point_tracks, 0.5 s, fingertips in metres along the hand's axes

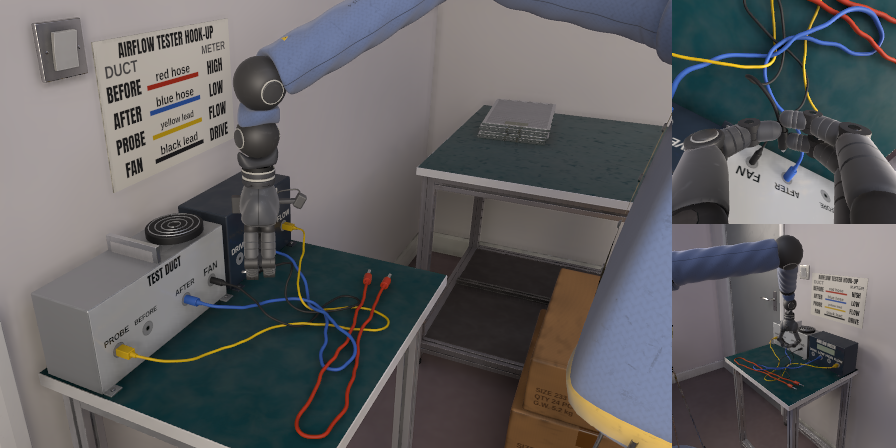R -141 90 1181, -2 92 39, 8 39 -92, 1, tips 0 -15 159, 15 4 160, -15 13 161. Camera 685, 1 -91 -42
0: (258.9, 211.6, 1.134)
1: (261.1, 267.7, 1.191)
2: (260.7, 272.8, 1.171)
3 thumb: (0.000, -0.015, 0.159)
4 index: (0.015, 0.004, 0.160)
5 middle: (-0.015, 0.013, 0.161)

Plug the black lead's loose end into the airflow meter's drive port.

0: (262.3, 205.2, 1.236)
1: (266.4, 257.4, 1.292)
2: (261.2, 261.2, 1.275)
3 thumb: (0.000, -0.002, 0.151)
4 index: (0.015, -0.005, 0.154)
5 middle: (-0.015, -0.001, 0.154)
